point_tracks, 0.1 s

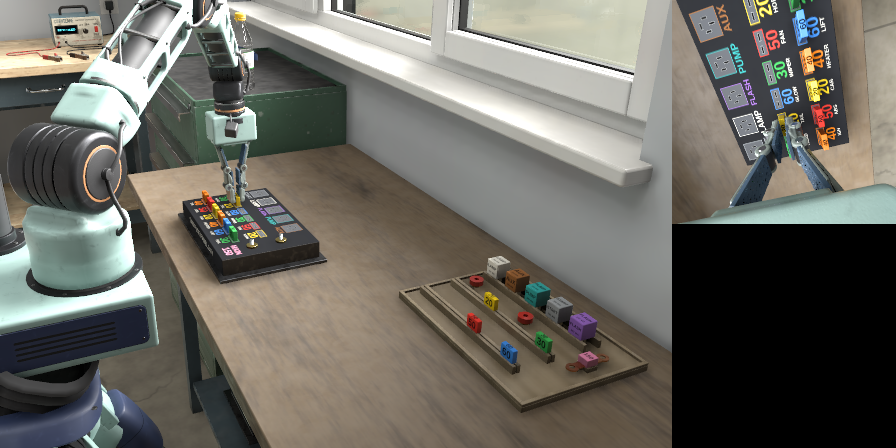R -222 -70 1537, 1 91 40, -91 17 -38, 7. Base. Camera 645, 0 -91 -41
0: (231.0, 139.2, 1.489)
1: (240.6, 190.5, 1.542)
2: (228.7, 192.5, 1.532)
base: (0.000, 0.000, 0.000)

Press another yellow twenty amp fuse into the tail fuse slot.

0: (230.9, 138.3, 1.488)
1: (239.0, 190.0, 1.540)
2: (230.3, 191.4, 1.532)
